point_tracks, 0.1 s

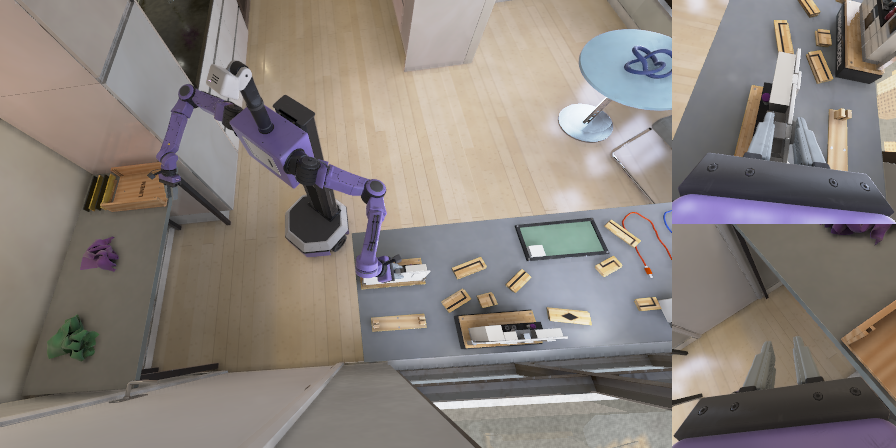R -864 -146 1465, -17 87 47, -93 -30 23, 28. L 259 200 1149, 71 23 67, 7 92 -39, 29. Base. Camera 1347, -9 -38 -92
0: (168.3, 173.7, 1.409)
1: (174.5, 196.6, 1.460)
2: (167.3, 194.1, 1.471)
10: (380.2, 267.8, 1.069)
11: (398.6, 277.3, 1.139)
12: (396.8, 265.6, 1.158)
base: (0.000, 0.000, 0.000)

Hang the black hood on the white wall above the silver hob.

0: (168.3, 173.7, 1.409)
1: (174.5, 196.7, 1.460)
2: (167.2, 194.1, 1.471)
10: (380.4, 267.8, 1.069)
11: (398.8, 278.7, 1.138)
12: (396.5, 264.4, 1.161)
